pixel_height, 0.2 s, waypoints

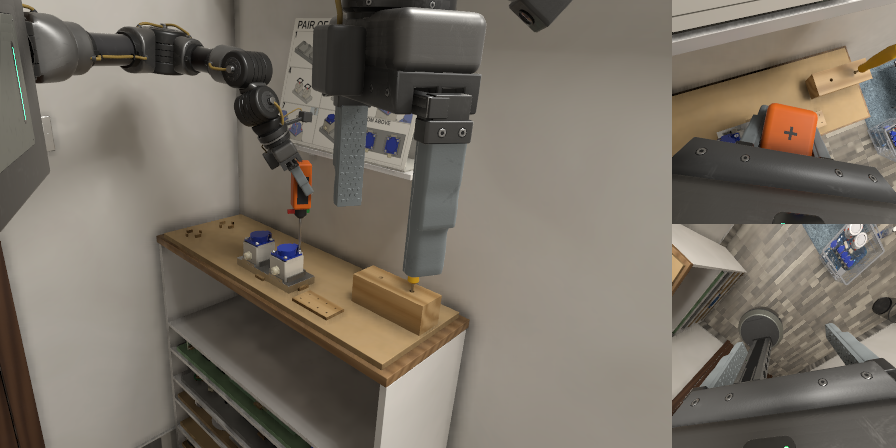R 34 103 292, 0 100 0, 32 0 -95, 110. L -57 308 1053, 50 86 14, 27 0 -96, 42. Base. Camera 570, 2 35 94, 100 -5 0

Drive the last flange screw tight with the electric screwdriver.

R379215467 L304185263500500501490 B500500500
